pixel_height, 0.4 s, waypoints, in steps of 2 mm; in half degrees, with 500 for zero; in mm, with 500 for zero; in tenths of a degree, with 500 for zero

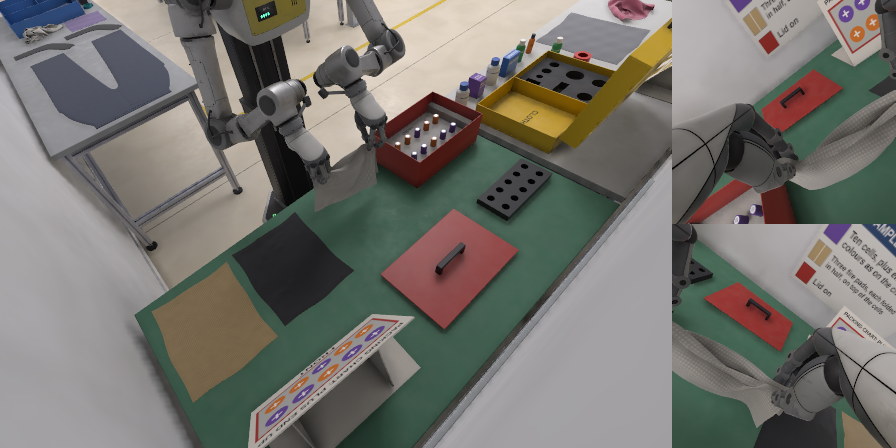R -123 695 707, 1 100 0, 66 -1 -75, 2, tips 17 42 133, 26 59 135, 6 61 135, -11 47 60. L 24 697 832, 0 100 0, -66 0 75, 1, tips 18 -46 133, 27 -58 136, 7 -67 133, -12 -47 60. Base. Camera 1727, -9 79 61, 99 11 0

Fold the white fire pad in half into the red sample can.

R312162534500500500498t501511496i499493497m500494497r500500500 L363129533501500500499t501490496i496511496m500500500r500500500 B500500500
